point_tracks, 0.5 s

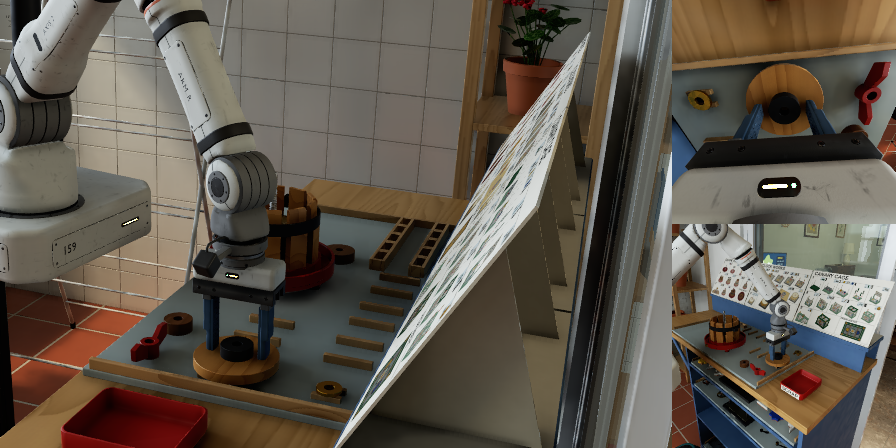R -130 159 1194, -5 95 32, -96 -14 26, 62. Base. Camera 604, 6 -94 -33
0: (238.8, 258.5, 1.155)
1: (265.9, 348.6, 1.183)
2: (208.7, 337.7, 1.204)
base: (0.000, 0.000, 0.000)

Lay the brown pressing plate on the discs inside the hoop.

0: (238.7, 258.8, 1.154)
1: (251.6, 346.2, 1.188)
2: (222.5, 340.7, 1.198)
